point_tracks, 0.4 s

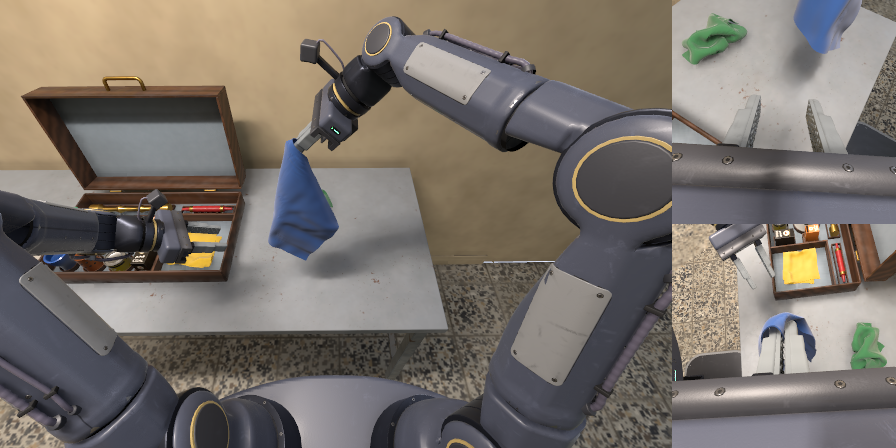R -72 -138 550, -68 43 59, 3 -79 61, 2. L -270 32 690, 69 8 72, 48 69 -54, 44. Base. Head 0 52. Camera 801, 0 -62 -78
0: (341.3, 103.0, 0.479)
1: (294.9, 151.0, 0.544)
2: (296.2, 143.3, 0.557)
10: (157.7, 234.4, 0.605)
11: (220.1, 247.6, 0.673)
12: (212.7, 227.5, 0.708)
base: (0.000, 0.000, 0.000)
head: (0.000, 0.901)

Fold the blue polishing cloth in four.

0: (357.0, 89.6, 0.460)
1: (321.8, 148.5, 0.540)
2: (323.3, 141.7, 0.553)
10: (157.8, 234.3, 0.605)
11: (220.1, 247.5, 0.673)
12: (212.7, 227.4, 0.708)
